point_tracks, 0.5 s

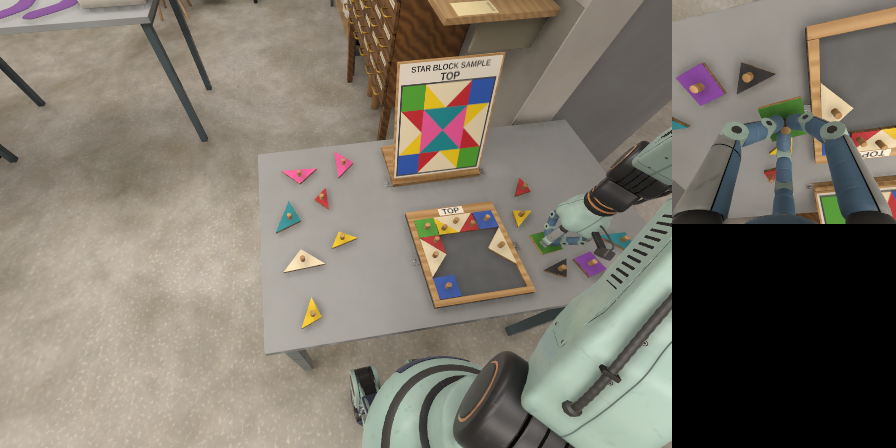R 513 37 714, 1 50 87, -85 -45 26, 7, tips 0 -9 146, 10 6 146, -12 7 146. Base. Head -8 60. Camera 722, 0 -50 -87
0: (587.2, 211.6, 0.610)
1: (556.7, 241.0, 0.711)
2: (544.9, 235.8, 0.718)
3: (0.000, -0.009, 0.146)
4: (0.010, 0.006, 0.146)
5: (-0.012, 0.007, 0.146)
base: (0.000, 0.000, 0.000)
head: (-0.141, 1.048)

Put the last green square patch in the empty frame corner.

0: (551.8, 244.4, 0.597)
1: (524.2, 269.9, 0.697)
2: (515.8, 264.9, 0.703)
3: (0.000, 0.000, 0.141)
4: (-0.003, -0.002, 0.138)
5: (0.001, -0.001, 0.139)
